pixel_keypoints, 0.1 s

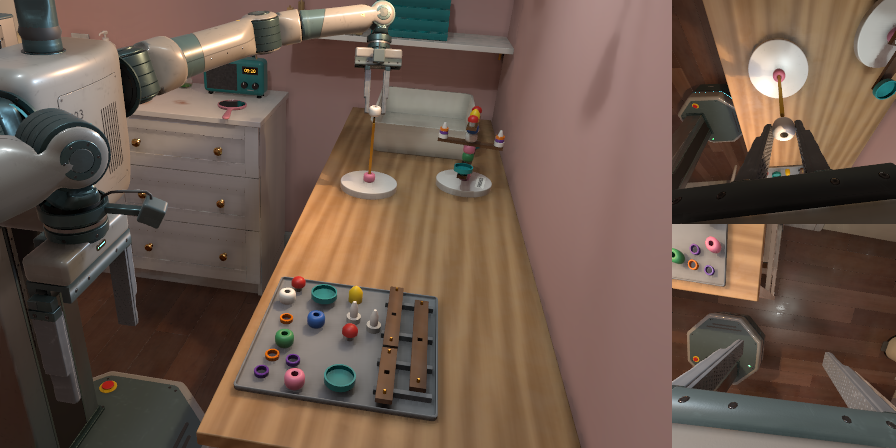R -286 153 685, -5 88 47, -16 46 -88, 128. L 110 -322 1588, -5 100 5, 100 5 0, 35. Base. Camera 698, 5 -88 -47

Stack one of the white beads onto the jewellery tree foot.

R250562500 L539274506544339506530338506 B500500500
